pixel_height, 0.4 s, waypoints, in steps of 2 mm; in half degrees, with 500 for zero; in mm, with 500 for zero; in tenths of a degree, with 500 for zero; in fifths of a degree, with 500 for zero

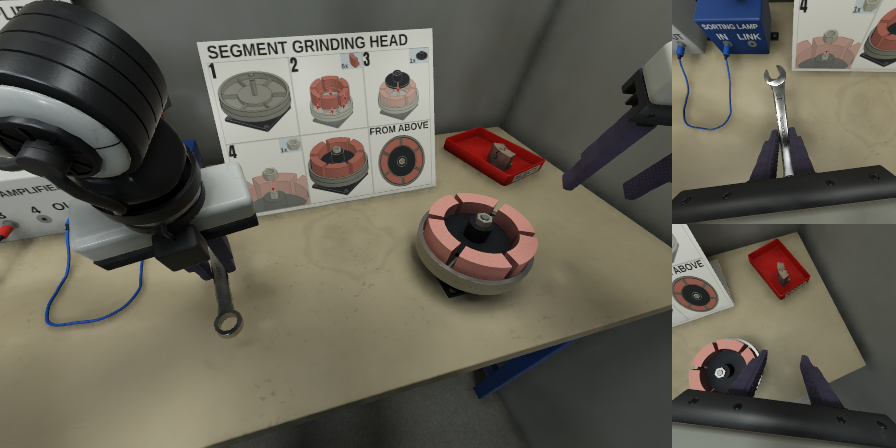R 347 217 286, 10 93 35, 96 0 -27, 60. L -158 298 214, -13 95 29, 91 0 41, 19. Base. Head -3 46. Camera 1227, 0 72 70, 100 0 0

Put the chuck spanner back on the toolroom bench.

R603181506500500500500 L182266457500442501481 B501500500 E499500
